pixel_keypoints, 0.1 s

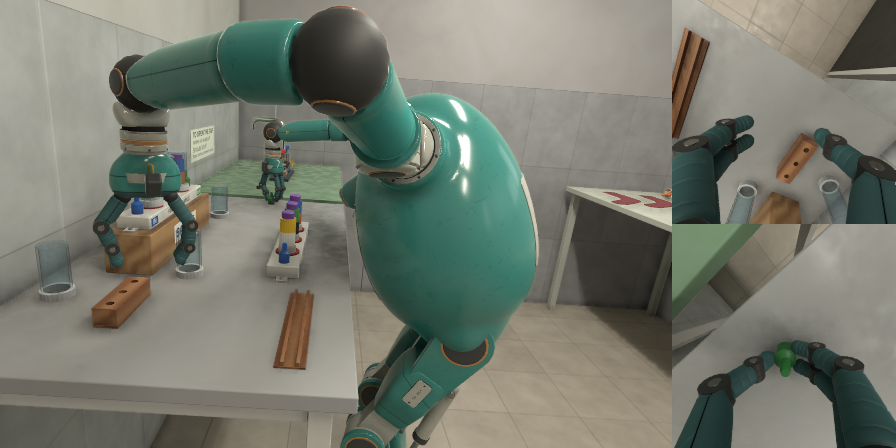R -238 -98 1574, -8 96 28, 81 22 -54, 17, tips 0 -18 146, 12 16 148, -12 17 146. L -269 44 619, -7 96 27, -89 6 -45, 66, tips 0 42 146, 12 -41 147, -12 -41 146. Base. Camera 386, 7 -96 -28

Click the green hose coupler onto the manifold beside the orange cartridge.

R436410500432457498437460502t500500499i500498499m500498500 L310421500279548498347540502t500500500i500500500m500499500 B500500500
